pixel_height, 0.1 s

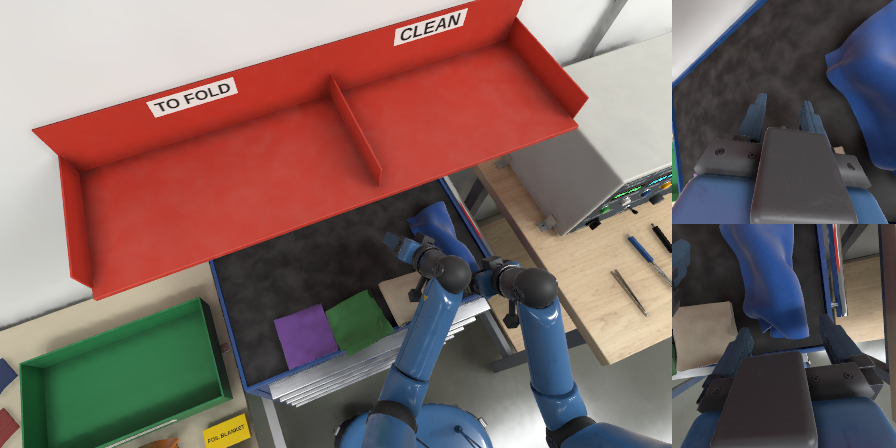R 314 926 323, -17 88 44, 93 0 36, 94. L 133 921 402, -36 70 62, 84 53 -11, 47. Base. Camera 991, -2 90 44, 100 2 0

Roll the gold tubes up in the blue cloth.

R473272062501500501500 L393236068489511500533 B500500500
